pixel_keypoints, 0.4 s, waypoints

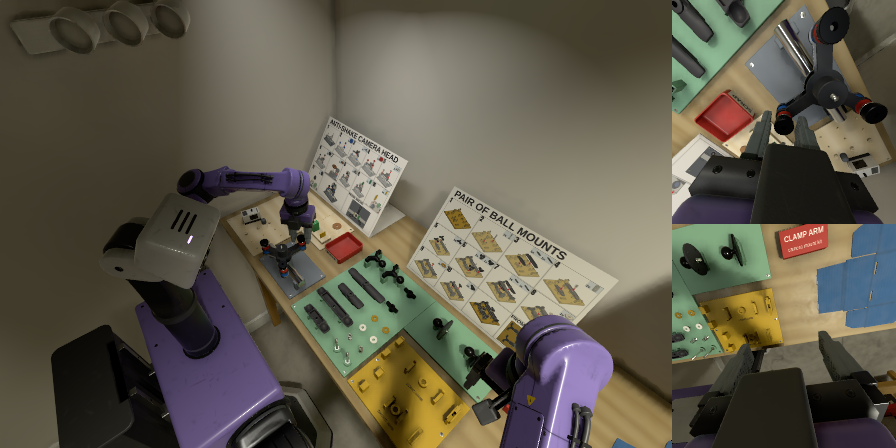R 272 306 514, 2 71 70, 61 55 -57, 94. L -109 43 962, 2 71 70, -98 -13 16, 35. Base. Camera 811, -2 -71 -70

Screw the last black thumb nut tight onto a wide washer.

R691733500 L461475500458526480471512519 B500500500
